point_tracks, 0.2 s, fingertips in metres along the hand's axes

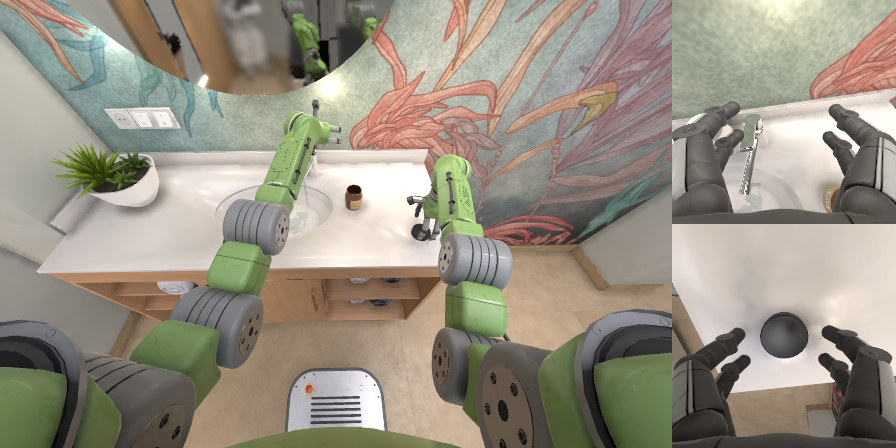R 316 6 836, 0 60 80, 10 -80 59, 86, tips 18 -51 146, 18 51 147, -18 51 147, -18 -51 147. L -48 -325 839, 16 -32 93, 98 15 -11, 99, tips 18 58 146, 18 -57 147, -18 -57 147, -18 57 146. Camera 724, 0 -60 -80
0: (434.2, 202.3, 0.740)
1: (424.6, 236.9, 0.805)
2: (421.1, 213.3, 0.867)
3 thumb: (0.018, -0.051, 0.146)
4 index: (0.018, 0.051, 0.147)
5 middle: (-0.018, 0.051, 0.147)
6 ring: (-0.018, -0.051, 0.147)
10: (313.8, 131.6, 0.727)
11: (338.0, 134.9, 0.832)
12: (305.8, 131.4, 0.846)
13 thumb: (0.018, 0.058, 0.146)
14 index: (0.018, -0.057, 0.147)
15 middle: (-0.018, -0.057, 0.147)
16 ring: (-0.018, 0.057, 0.146)

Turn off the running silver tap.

0: (434.1, 202.2, 0.740)
1: (425.5, 236.9, 0.805)
2: (420.1, 213.2, 0.868)
3 thumb: (0.018, -0.051, 0.147)
10: (314.2, 134.0, 0.740)
11: (338.0, 137.0, 0.845)
12: (306.3, 133.5, 0.859)
13 thumb: (0.018, 0.058, 0.147)
16 ring: (-0.018, 0.057, 0.147)
